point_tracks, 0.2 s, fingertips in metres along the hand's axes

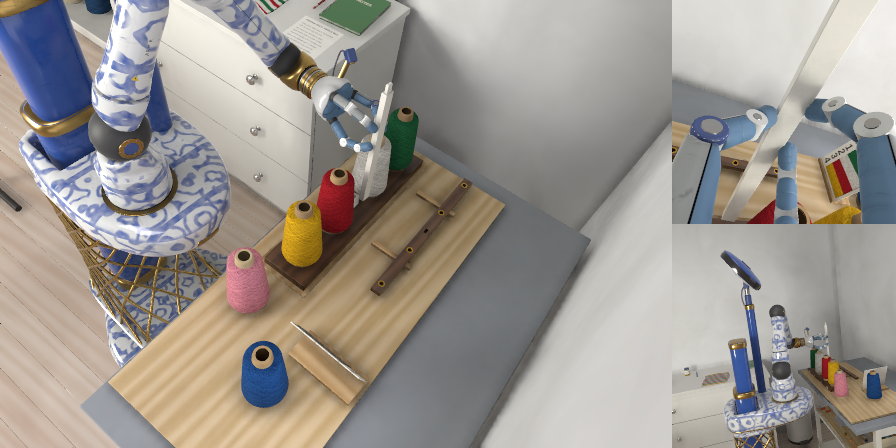R 73 -176 980, 71 63 -31, -70 60 -39, 32, tips 0 -14 147, 23 14 147, -25 18 147. Base. Camera 1794, 8 -57 -82
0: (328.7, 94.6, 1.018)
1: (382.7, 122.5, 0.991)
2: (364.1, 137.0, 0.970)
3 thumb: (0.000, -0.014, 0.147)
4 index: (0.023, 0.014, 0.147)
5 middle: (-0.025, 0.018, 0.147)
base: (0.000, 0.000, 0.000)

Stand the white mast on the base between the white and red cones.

0: (314.7, 93.5, 1.039)
1: (367.3, 119.0, 1.010)
2: (355.0, 129.5, 0.993)
3 thumb: (0.000, -0.006, 0.146)
4 index: (0.017, 0.009, 0.145)
5 middle: (-0.029, 0.008, 0.145)
